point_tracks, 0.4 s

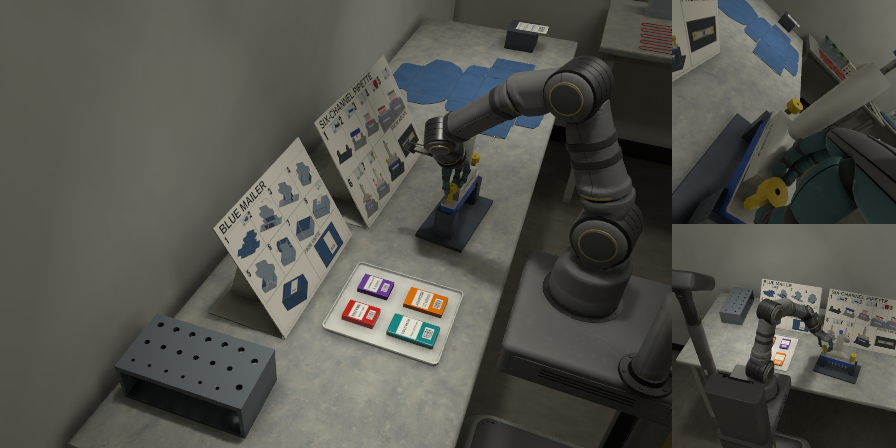R 269 -87 1446, -1 77 63, 67 -47 58, 30, tips 12 18 104, 20 60 105, 5 61 105. Base. Camera 991, 2 -78 -63
0: (458.6, 140.8, 1.370)
1: (445.5, 190.0, 1.431)
2: (457.6, 180.7, 1.460)
3: (0.012, 0.018, 0.104)
4: (0.020, 0.060, 0.105)
5: (0.005, 0.061, 0.105)
base: (0.000, 0.000, 0.000)

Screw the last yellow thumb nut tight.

0: (458.6, 141.5, 1.368)
1: (452.4, 191.9, 1.426)
2: (450.9, 180.1, 1.462)
3: (0.012, 0.021, 0.104)
4: (0.020, 0.058, 0.105)
5: (0.006, 0.059, 0.105)
